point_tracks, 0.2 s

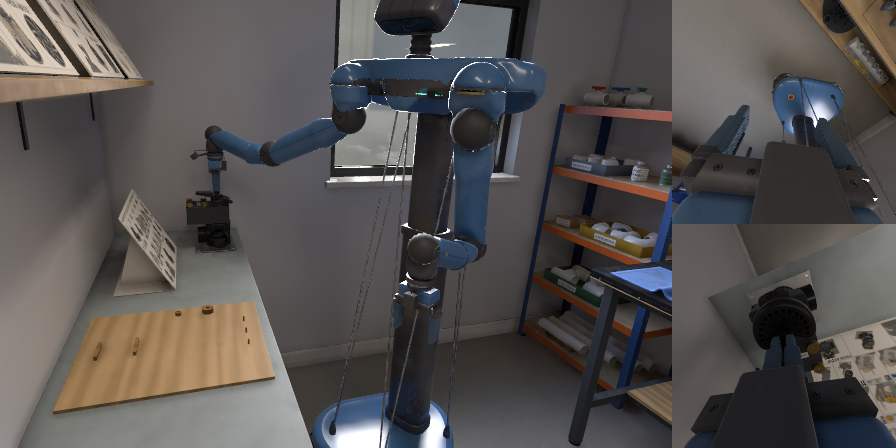R -508 -153 1858, -4 95 30, 16 31 -94, 8. L 202 273 1124, -4 95 30, -74 -23 64, 94. Base. Camera 1541, 4 -95 -30
0: (214.3, 158.9, 1.822)
1: (215.8, 186.2, 1.871)
2: (215.1, 187.8, 1.845)
10: (418.3, 286.5, 1.089)
11: (395.5, 320.8, 1.161)
12: (433.3, 337.8, 1.088)
base: (0.000, 0.000, 0.000)

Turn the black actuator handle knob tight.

0: (214.2, 160.1, 1.823)
1: (217.4, 187.5, 1.873)
2: (213.7, 188.9, 1.846)
10: (418.0, 286.4, 1.089)
11: (395.3, 320.7, 1.161)
12: (433.0, 337.7, 1.088)
